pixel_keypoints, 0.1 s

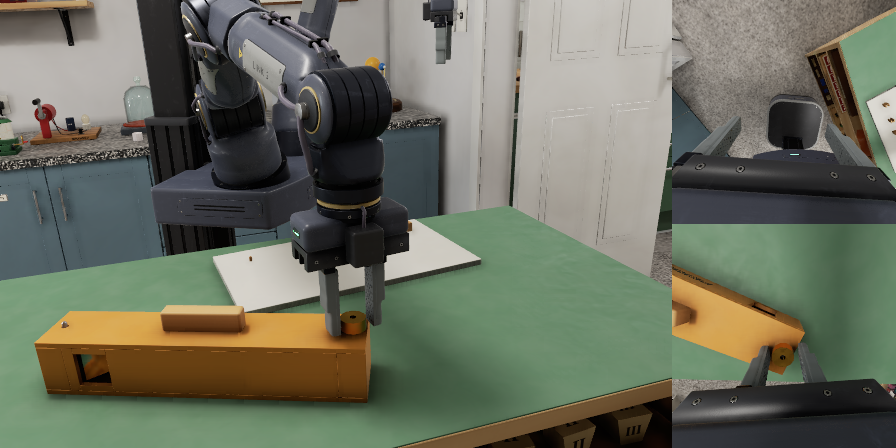R 19 99 604, 5 94 34, 92 -17 35, 36. L 239 -372 1256, 5 94 34, -27 34 -90, 110. Base. Camera 379, -5 -94 -34

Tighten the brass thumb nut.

R511478497501643502530631493 L607162500603252500609246500 B500500500
